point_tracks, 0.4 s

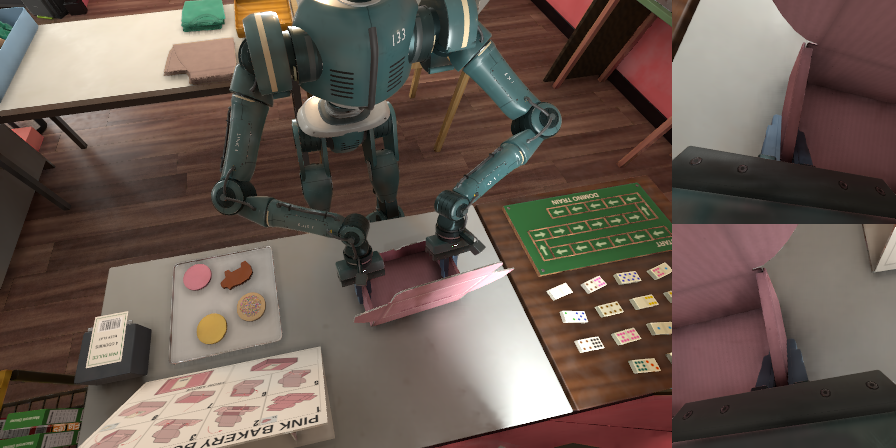R 74 191 816, 15 85 51, -96 25 -13, 10. L 304 131 849, 15 84 52, -96 25 -13, 9. Base. Camera 831, -1 -49 -87
0: (358.0, 259.9, 0.756)
1: (368.6, 294.6, 0.818)
2: (357.8, 297.7, 0.815)
10: (448.8, 234.9, 0.786)
11: (442.1, 272.7, 0.847)
12: (451.9, 269.9, 0.851)
base: (0.000, 0.000, 0.000)

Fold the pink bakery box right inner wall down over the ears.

0: (357.3, 263.5, 0.774)
1: (372.1, 295.8, 0.838)
2: (352.5, 301.6, 0.831)
10: (448.4, 237.3, 0.798)
11: (437.6, 275.9, 0.856)
12: (455.8, 270.5, 0.863)
